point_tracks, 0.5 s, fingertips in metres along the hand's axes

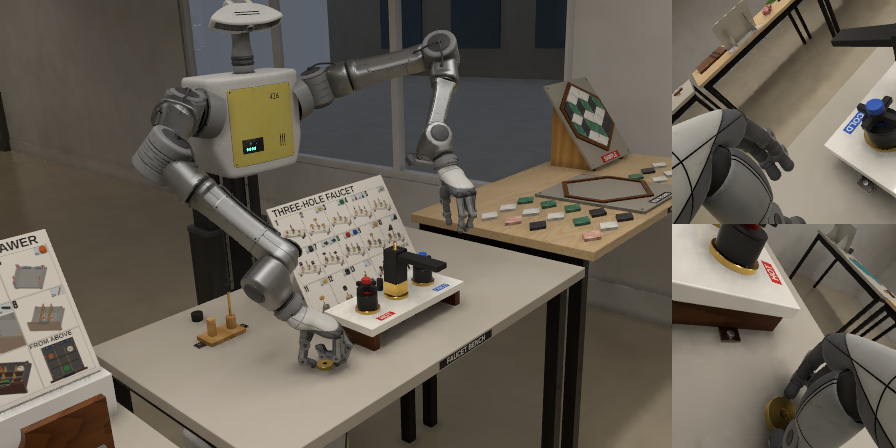R -23 298 1433, 6 95 30, 100 -6 -2, 20, tips 16 26 122, 17 77 124, 7 47 80, -11 44 72. L 310 -1 1759, 5 95 30, -46 -24 85, 46, tips 14 -20 134, 26 -82 136, 7 -82 135, -11 -44 71. Base. Camera 717, -6 -95 -30
0: (320.3, 312.3, 1.396)
1: (314.5, 364.6, 1.433)
2: (333.5, 363.6, 1.432)
3 thumb: (0.016, 0.026, 0.122)
4 index: (0.017, 0.077, 0.124)
5 middle: (0.007, 0.047, 0.080)
6 ring: (-0.011, 0.044, 0.072)
10: (454.6, 177.7, 1.723)
11: (446.9, 219.6, 1.787)
12: (462.4, 225.9, 1.731)
13 thumb: (0.014, -0.020, 0.134)
14 index: (0.026, -0.082, 0.136)
15 middle: (0.007, -0.082, 0.135)
16 ring: (-0.011, -0.044, 0.071)
base: (0.000, 0.000, 0.000)

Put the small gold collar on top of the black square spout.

0: (320.4, 313.4, 1.397)
1: (319.0, 365.3, 1.433)
2: (329.0, 364.8, 1.433)
3 thumb: (0.016, 0.036, 0.120)
4 index: (0.019, 0.066, 0.121)
5 middle: (0.007, 0.047, 0.077)
6 ring: (-0.011, 0.044, 0.069)
10: (454.6, 177.7, 1.723)
11: (446.9, 219.6, 1.787)
12: (462.5, 225.9, 1.730)
13 thumb: (0.014, -0.019, 0.134)
15 middle: (0.006, -0.082, 0.135)
